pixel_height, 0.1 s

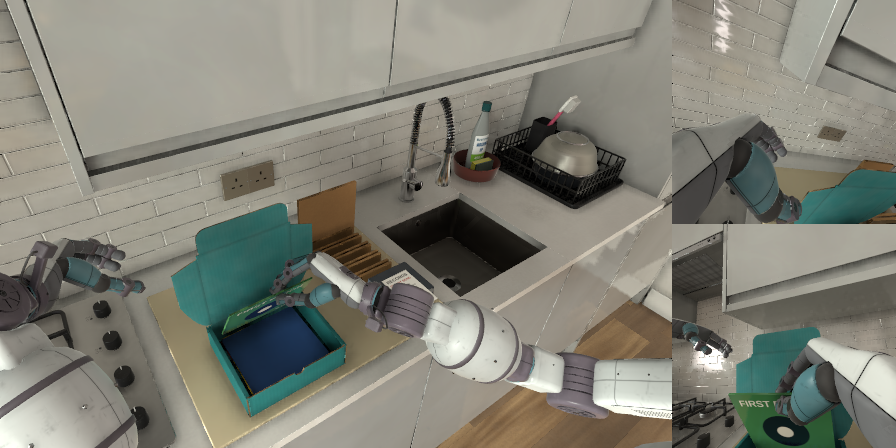R -96 645 622, -86 51 1, -36 -62 70, 0, tips 21 48 153, 29 67 155, 5 68 154. L -363 538 565, 57 64 51, 66 0 -75, 70, tips 21 -13 154, 30 -103 155, 6 -104 155. Camera 837, 1 60 80, 100 -2 0

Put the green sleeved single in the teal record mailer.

R280295177500500501500t500499500i499501500m500501500 L122271298t500500500i500500500m500500500
